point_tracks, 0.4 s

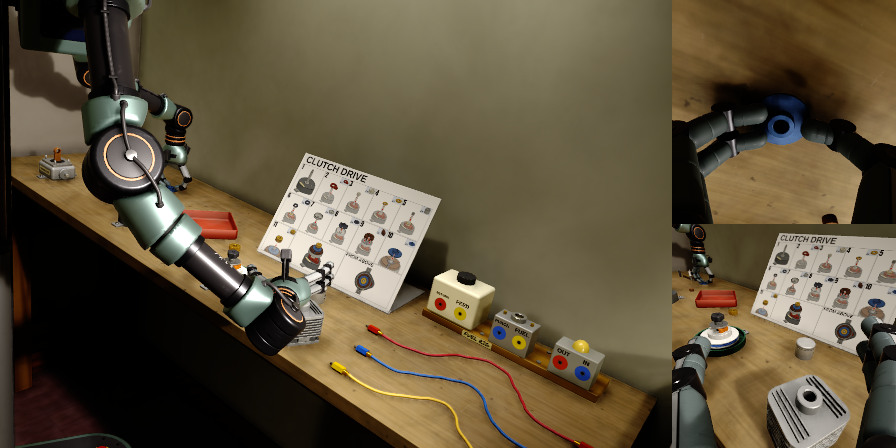R -86 90 1096, 2 -26 96, 100 3 -1, 126, tips 0 -75 146, 12 74 147, -12 74 147. L -525 -112 1840, -17 93 33, 92 27 -28, 26, tips 0 22 130, 12 -21 131, -12 -21 131. Base. Camera 599, 17 -93 -33
0: (282.7, 294.6, 0.980)
1: (251.1, 269.1, 1.097)
2: (328.0, 271.6, 1.095)
3: (0.000, -0.075, 0.146)
4: (0.012, 0.074, 0.147)
5: (-0.012, 0.074, 0.147)
10: (173.2, 151.3, 1.800)
11: (176.2, 189.6, 1.834)
12: (164.2, 185.9, 1.847)
13: (0.000, 0.022, 0.130)
14: (0.012, -0.021, 0.131)
15: (-0.012, -0.021, 0.131)
base: (0.000, 0.000, 0.000)

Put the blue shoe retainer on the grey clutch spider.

0: (282.6, 294.7, 0.980)
1: (251.1, 269.0, 1.097)
2: (327.9, 271.7, 1.095)
10: (173.1, 152.3, 1.800)
11: (175.9, 190.4, 1.835)
12: (164.4, 186.9, 1.847)
14: (0.012, -0.019, 0.131)
15: (-0.012, -0.019, 0.131)
